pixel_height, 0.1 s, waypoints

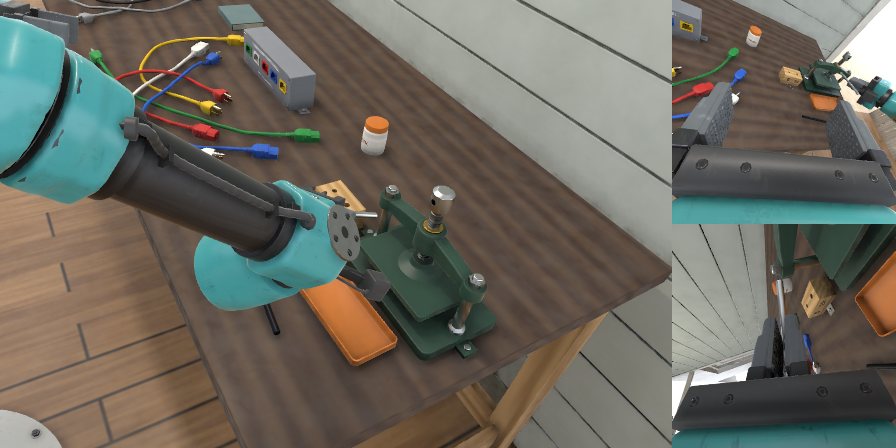R 53 449 499, 49 36 79, -11 93 -36, 7. L -341 349 725, 96 18 21, 26 -31 -91, 94. Camera 614, 8 67 73, 99 -11 0

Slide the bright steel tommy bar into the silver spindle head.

R348228179529486495494 L063032265
